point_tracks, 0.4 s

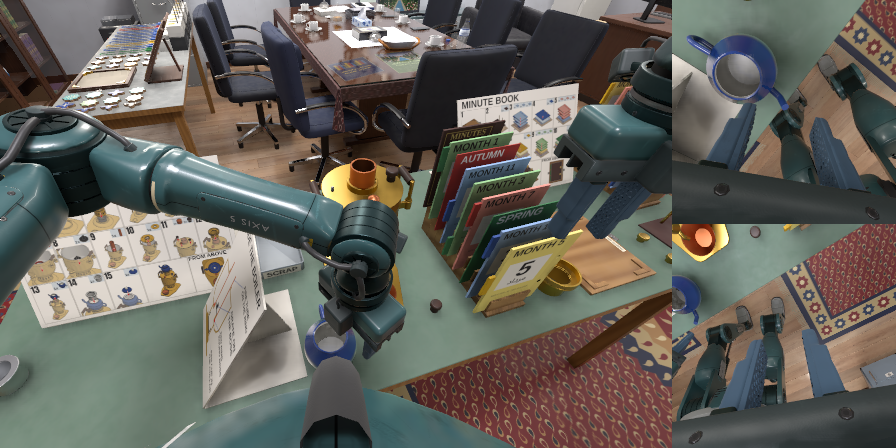R 260 1 323, 0 71 70, 100 0 1, 32. L 29 162 448, 0 71 71, 63 54 -55, 49. Base. Head 0 45. Camera 610, 0 -71 -70
0: (666.7, 115.2, 0.239)
1: (555.6, 223.9, 0.323)
2: (604.6, 223.8, 0.324)
10: (359.4, 287.7, 0.364)
11: (371.2, 351.4, 0.430)
12: (339.8, 316.7, 0.467)
base: (0.000, 0.000, 0.000)
head: (0.000, 0.780)

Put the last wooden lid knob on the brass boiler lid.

0: (666.3, 115.7, 0.239)
1: (555.3, 224.2, 0.323)
2: (604.3, 224.0, 0.324)
10: (359.3, 287.8, 0.364)
11: (371.2, 351.5, 0.430)
12: (339.8, 316.7, 0.467)
base: (0.004, -0.012, 0.000)
head: (0.003, 0.780)
